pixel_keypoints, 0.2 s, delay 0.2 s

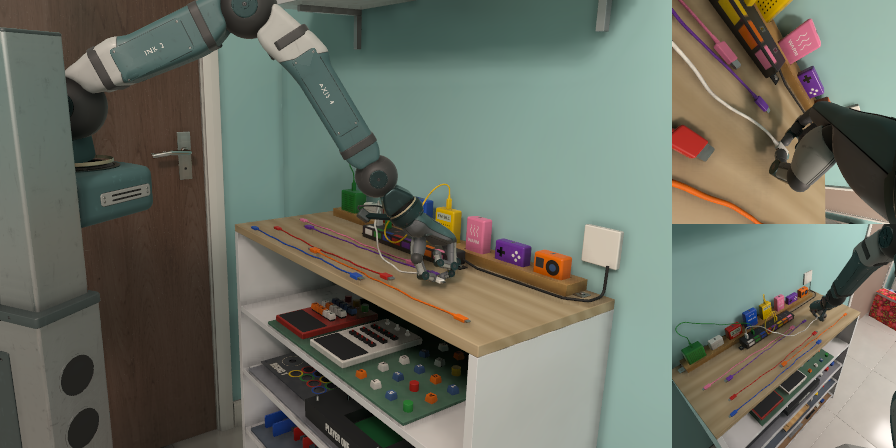R 195 110 1081, 12 99 -5, 91 -9 41, 2, tips 18 34 106, 18 57 108, 7 44 64. Base. Camera 376, 1 -97 -24

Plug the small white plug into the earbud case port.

R594491499598586500606584498t500503499i501496498m500500501 B500500500
